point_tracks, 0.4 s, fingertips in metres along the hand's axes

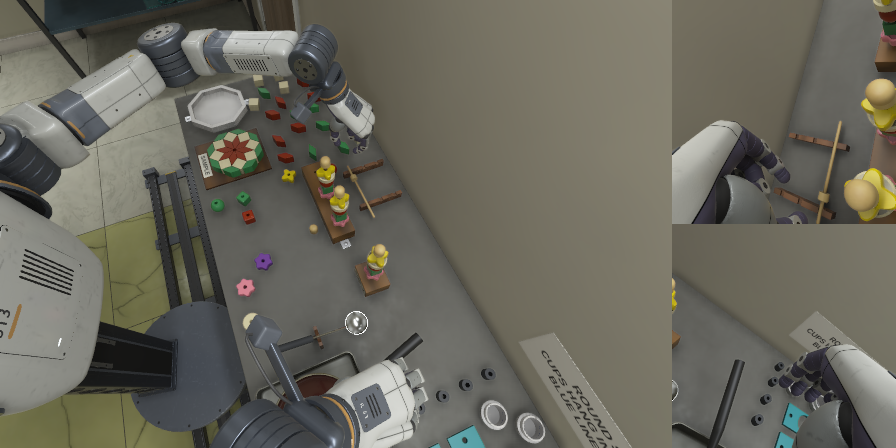R 44 221 442, 1 45 89, 93 -34 16, 70, tips 15 5 124, 21 89 126, 4 90 126, -12 90 121, -28 92 108. L 25 -178 744, -14 31 94, -93 -37 -2, 17, tips 15 -25 124, 15 -69 126, 6 -44 74, -10 -40 66, -21 -39 59. Camera 773, -1 -45 -89
0: (376.5, 386.6, 0.335)
1: (336.5, 401.0, 0.435)
2: (397.4, 373.2, 0.449)
3 thumb: (0.015, 0.005, 0.124)
4 index: (0.021, 0.089, 0.126)
5 middle: (0.004, 0.090, 0.126)
6 ring: (-0.012, 0.090, 0.121)
7 little: (-0.028, 0.092, 0.108)
10: (357.0, 111.1, 0.631)
11: (338.6, 141.4, 0.744)
12: (353.7, 147.5, 0.745)
13 thumb: (0.015, -0.025, 0.124)
14 index: (0.015, -0.069, 0.126)
15 middle: (0.006, -0.044, 0.074)
16 ring: (-0.010, -0.040, 0.066)
17 little: (-0.021, -0.039, 0.059)

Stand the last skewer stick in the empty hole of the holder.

0: (376.3, 386.7, 0.335)
1: (336.3, 401.1, 0.435)
2: (397.3, 373.2, 0.449)
3 thumb: (0.015, 0.005, 0.125)
10: (375.7, 128.0, 0.688)
11: (348.5, 149.8, 0.795)
12: (362.7, 153.2, 0.805)
13 thumb: (0.015, -0.024, 0.124)
14 index: (0.015, -0.069, 0.125)
